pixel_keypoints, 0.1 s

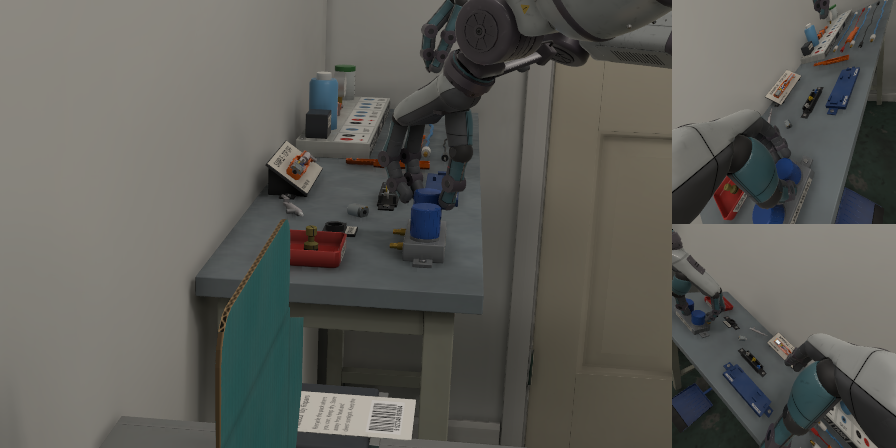R 224 -256 1762, -3 96 27, -98 2 -18, 119, tips 21 -14 152, 30 130 154, 6 130 155. L 122 -44 1473, -2 97 26, 72 19 -67, 39, tips 22 -28 153, 33 -87 155, 9 -88 154. Base. Camera 418, 3 -96 -27

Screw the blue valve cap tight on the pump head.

R645144500682257500598256500t500500500i500500500 L597313499610452502574443495t500500500i500500500m500500500 B500500500
